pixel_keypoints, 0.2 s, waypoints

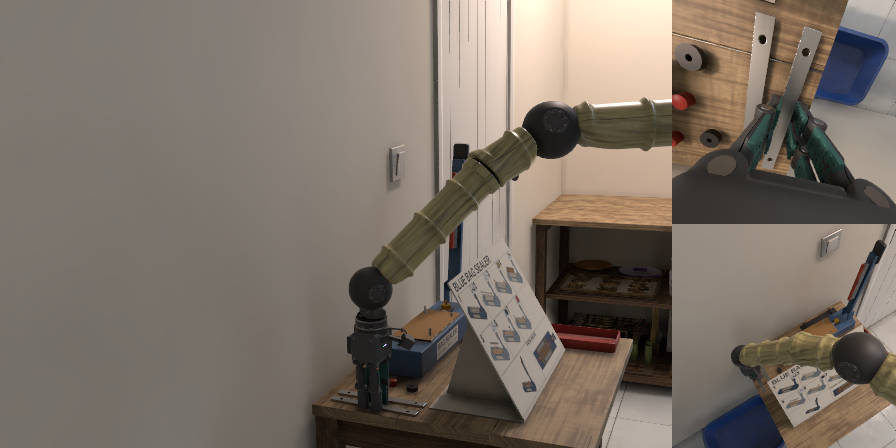R 75 353 1666, 3 98 20, -48 19 -86, 17. Base. Camera 691, -3 -98 -19

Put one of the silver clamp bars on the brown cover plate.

R535665500539745498533754502 B500500500
